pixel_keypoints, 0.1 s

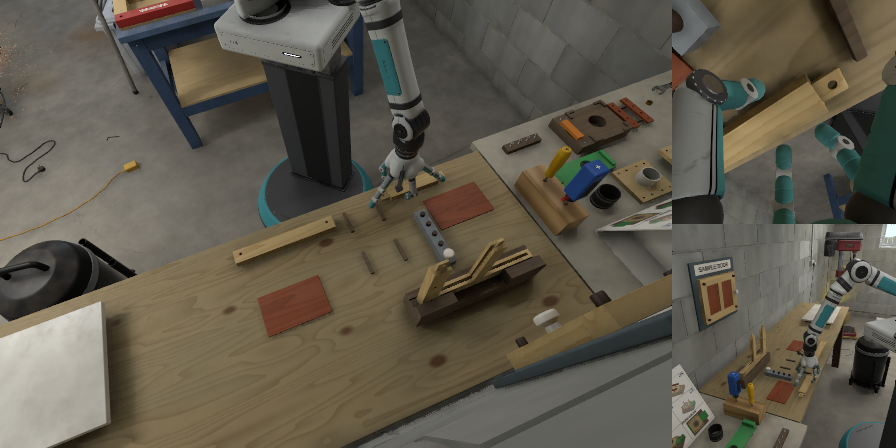R 195 -115 1056, 7 50 86, -36 -79 49, 65, tips 0 -41 147, 113 -37 129, 24 32 147, -24 32 147, -113 -37 129. Base. Camera 906, -7 -50 -86

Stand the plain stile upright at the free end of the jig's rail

R567407513570462510557429514t500500500i500500500m499500500r501500500 B500500500
